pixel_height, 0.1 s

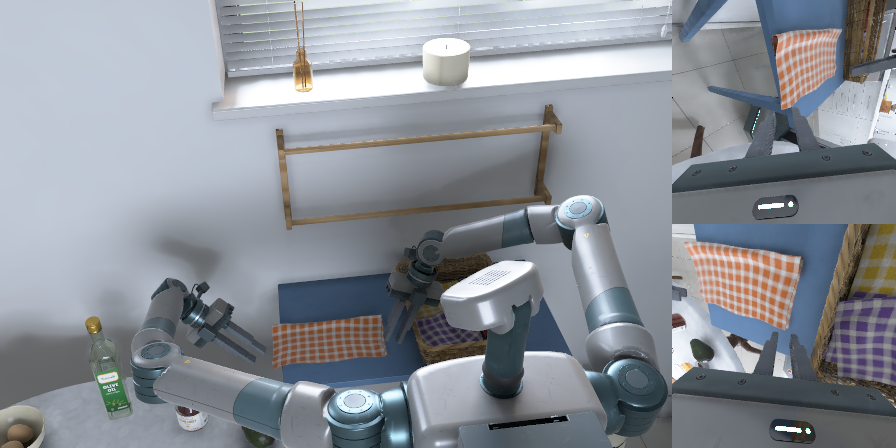R 80 1304 1332, -38 91 -18, 91 40 9, 22. L -263 1329 1311, 73 68 -11, 68 -73 2, 31. Base. Camera 1364, -3 58 81, 100 5 0

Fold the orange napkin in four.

R401326092502501500500 L250351041502503496505 B500500500
